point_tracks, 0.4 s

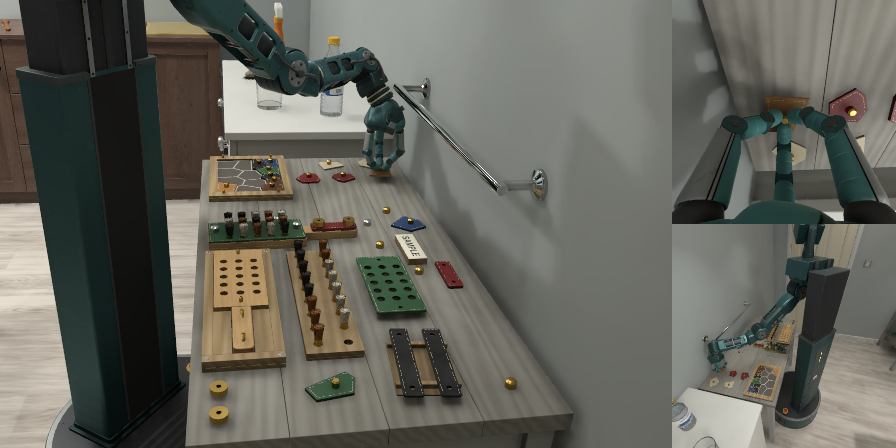R 109 -144 1569, -4 90 43, -91 -21 35, 7, tips 0 -11 152, 11 7 152, -10 6 152. Base. Camera 576, 5 -90 -43
0: (383.7, 115.7, 1.517)
1: (385.3, 164.8, 1.564)
2: (374.7, 162.8, 1.573)
3: (0.000, -0.011, 0.152)
4: (0.011, 0.007, 0.152)
5: (-0.010, 0.006, 0.152)
base: (0.000, 0.000, 0.000)

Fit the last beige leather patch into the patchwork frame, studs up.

0: (365.3, 92.7, 1.530)
1: (366.8, 139.0, 1.595)
2: (360.6, 136.5, 1.605)
3: (0.000, -0.005, 0.149)
4: (0.003, 0.003, 0.148)
5: (-0.003, 0.003, 0.148)
base: (0.000, 0.000, -0.001)
